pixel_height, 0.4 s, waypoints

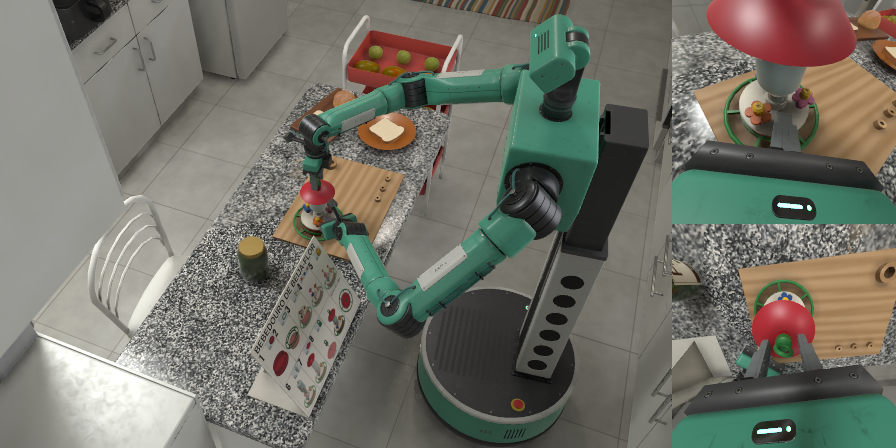R -79 1436 1438, -1 100 1, 31 -1 95, 40. L -47 1585 1408, -35 55 75, 90 0 43, 0. Base. Camera 1647, -1 75 66, 100 1 0

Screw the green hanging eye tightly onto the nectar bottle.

R316180211500389499500 L328223047496500497501 B500499500
